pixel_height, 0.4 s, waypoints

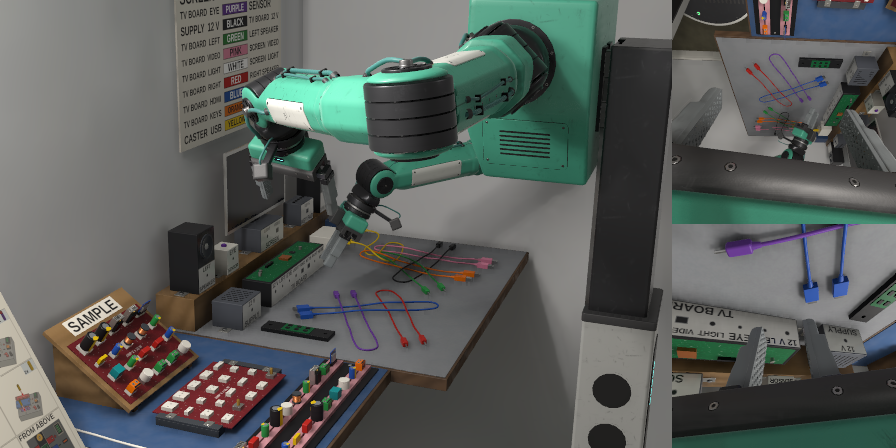R -10 696 2052, -50 86 -8, 16 0 -99, 35. L -56 414 1521, 16 86 48, -88 -9 46, 110. Base. Camera 803, 0 29 96, 100 -1 0

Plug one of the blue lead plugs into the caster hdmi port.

R316280079500487499500 L298197389500500500500 B500500500
